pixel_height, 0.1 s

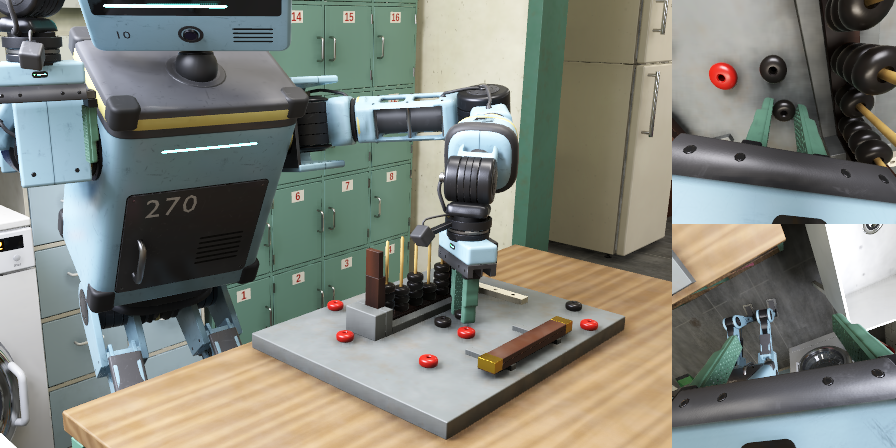R -376 176 962, 0 100 0, -84 0 -55, 110. L 200 439 1098, -1 100 -1, -26 0 97, 25. Base. Camera 476, 0 26 96, 100 -1 0

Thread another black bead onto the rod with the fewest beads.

L462308040500500500496 B500500500
